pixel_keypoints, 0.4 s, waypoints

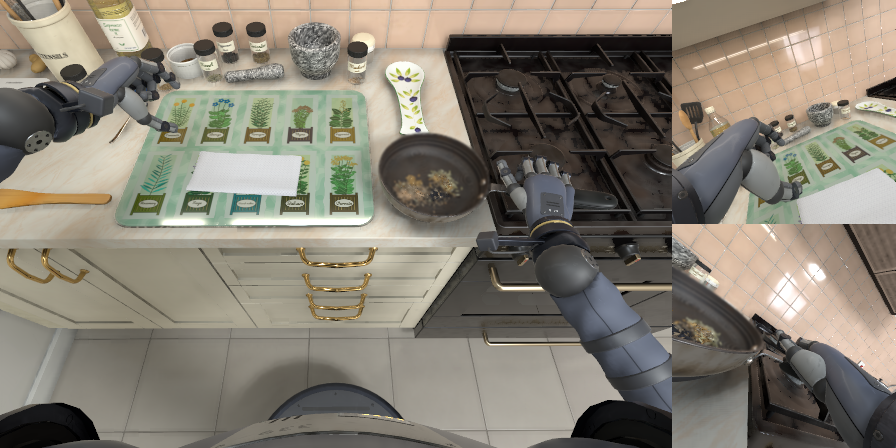R 346 -55 648, 14 -8 99, 18 -98 -10, 0, tips 65 95 80, 23 80 105, 4 84 111, -14 79 106, -32 68 91. L -275 -200 564, 38 10 92, -1 99 -10, 40, tips 15 -9 125, 15 -84 125, 6 -43 75, -10 -41 66, -22 -39 60. Camera 547, 0 -53 -85

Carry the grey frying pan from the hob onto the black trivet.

R728421426691436440694420440t499501500i500500500m500499500r500500500l501499499 L262264500335348499337293500t500500500i500500500m500500500r500501499l500501500
